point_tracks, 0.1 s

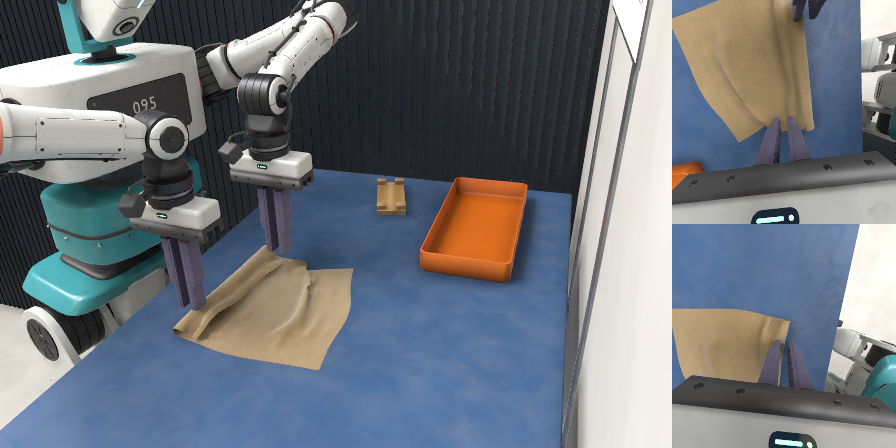R -221 114 850, 5 89 45, -91 -15 40, 13. L -98 34 956, 5 88 46, -90 -16 39, 13. Base. Camera 515, -5 -89 -45
0: (176.5, 227.5, 0.797)
1: (199.3, 299.6, 0.844)
2: (181.8, 295.3, 0.857)
10: (271.1, 178.6, 0.901)
11: (269.7, 241.4, 0.963)
12: (286.4, 244.8, 0.950)
base: (0.000, 0.000, 0.000)

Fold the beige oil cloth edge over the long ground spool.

0: (176.8, 229.6, 0.798)
1: (198.9, 301.5, 0.845)
2: (181.4, 296.9, 0.858)
10: (302.0, 188.6, 0.892)
11: (298.9, 251.3, 0.954)
12: (316.1, 254.8, 0.941)
